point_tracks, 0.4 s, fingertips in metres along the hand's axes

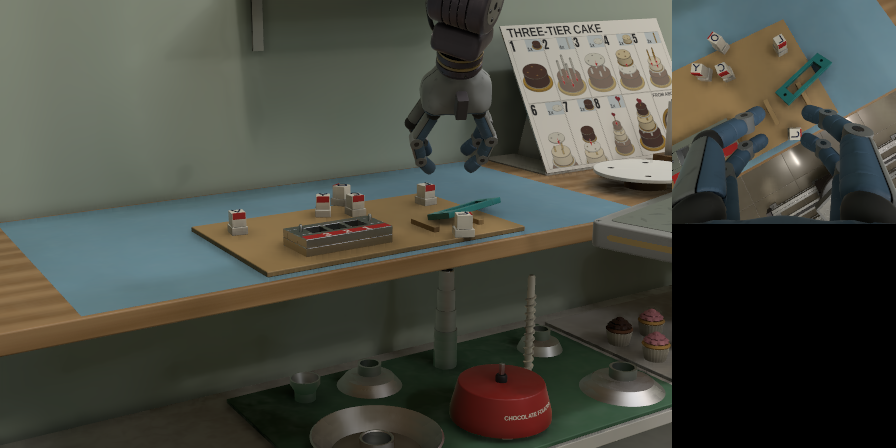R 157 -97 1350, -1 71 70, 100 -4 4, 40, tips 18 -28 147, 18 28 147, -18 28 147, -18 -28 147. Base. Camera 379, -1 -97 -26
0: (455.5, 84.1, 1.266)
1: (426.2, 154.6, 1.349)
2: (468.8, 153.2, 1.351)
3 thumb: (0.018, -0.028, 0.147)
4 index: (0.018, 0.028, 0.147)
5 middle: (-0.018, 0.028, 0.147)
6 ring: (-0.018, -0.028, 0.147)
base: (0.000, 0.000, 0.000)

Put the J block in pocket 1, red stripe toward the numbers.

0: (466.2, 106.3, 1.276)
1: (436.7, 175.4, 1.359)
2: (479.6, 174.1, 1.361)
4 index: (0.018, 0.029, 0.147)
6 ring: (-0.018, -0.029, 0.147)
